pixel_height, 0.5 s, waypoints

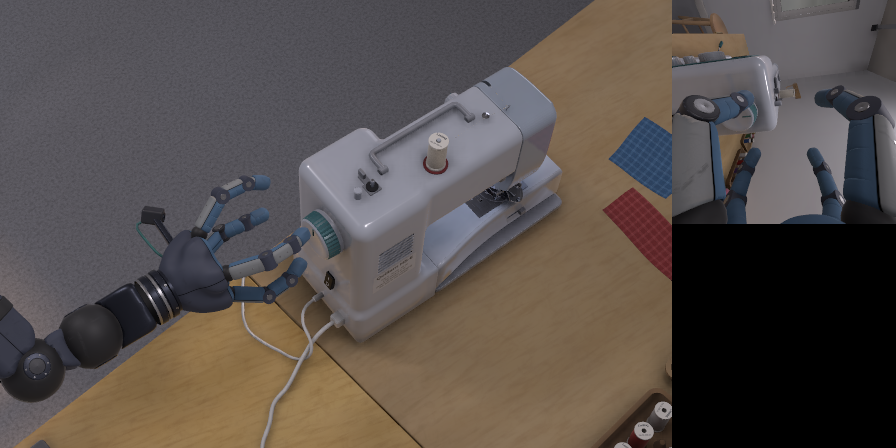R -66 1126 706, 82 0 58, 46 -62 -64, 96, tips 0 -56 147, 56 0 146, 0 56 147, -56 0 147. Base. Camera 1434, 0 85 53, 100 0 0

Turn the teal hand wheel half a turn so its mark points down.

R279260228500500500501t500500500i500500501m500500500r500500500 B500500500
